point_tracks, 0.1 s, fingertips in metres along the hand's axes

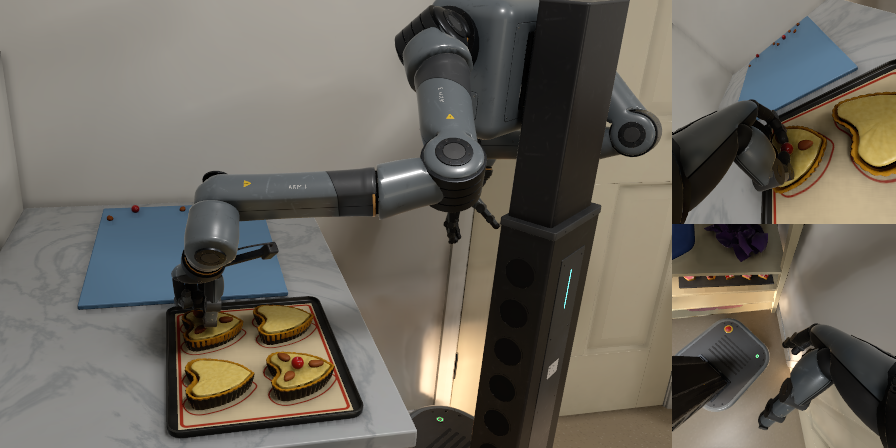R 340 18 1697, 34 94 -3, -77 30 56, 96, tips 17 -13 122, 29 106 123, 6 107 125, -18 107 121. L -214 155 1119, -3 92 38, 48 35 -80, 3, tips 17 -31 108, 25 -57 109, 6 -43 70, -13 -41 61. Base. Camera 1432, 4 -92 -38
0: (455.8, 184.6, 1.701)
1: (493.7, 223.2, 1.664)
2: (452.2, 236.8, 1.729)
3 thumb: (0.017, -0.013, 0.122)
4 index: (0.029, 0.106, 0.123)
5 middle: (0.006, 0.107, 0.125)
6 ring: (-0.018, 0.107, 0.121)
10: (201.0, 251.4, 1.073)
11: (206.3, 321.5, 1.109)
12: (201.7, 314.9, 1.128)
13 thumb: (0.017, -0.031, 0.108)
14 index: (0.025, -0.057, 0.109)
15 middle: (0.006, -0.043, 0.070)
16 ring: (-0.013, -0.041, 0.061)
base: (0.000, 0.000, 0.000)

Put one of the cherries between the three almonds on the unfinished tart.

0: (455.8, 184.5, 1.701)
1: (493.6, 223.2, 1.664)
2: (452.1, 236.8, 1.729)
10: (201.0, 251.7, 1.073)
11: (205.9, 321.4, 1.111)
12: (202.0, 315.6, 1.127)
13 thumb: (0.018, -0.032, 0.107)
14 index: (0.025, -0.056, 0.108)
16 ring: (-0.013, -0.042, 0.061)
